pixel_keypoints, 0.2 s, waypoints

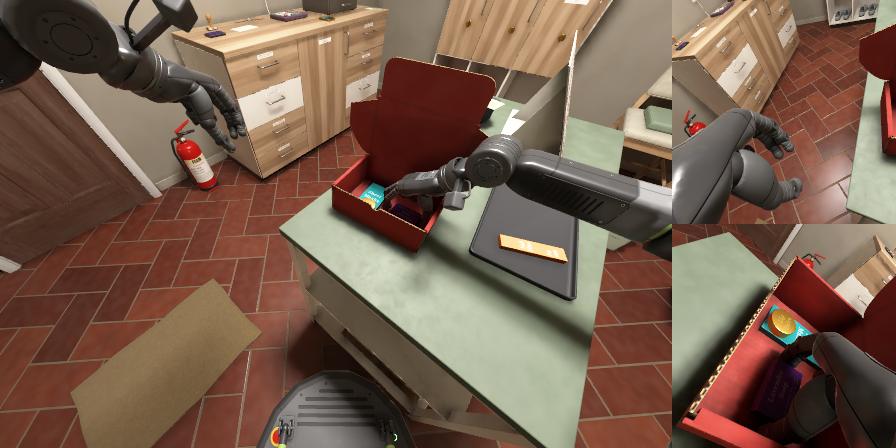R 172 -24 560, 0 62 78, -79 -48 38, 81, tips 15 -1 124, 24 95 125, 6 95 125, -10 39 64, -21 40 59. L -191 -160 413, 26 59 76, 0 79 -62, 31, tips 15 -23 125, 24 -70 125, 6 -70 126, -10 -41 66, -21 -39 59. Base. Head 0 41. Camera 443, 0 -62 -78

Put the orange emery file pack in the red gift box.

R582425492t500500500i500499500m500500500r500501500l500499501 L345259500392382496400358504t500500500i500500500m500500500r500500500l500500500 B500500500 E499500
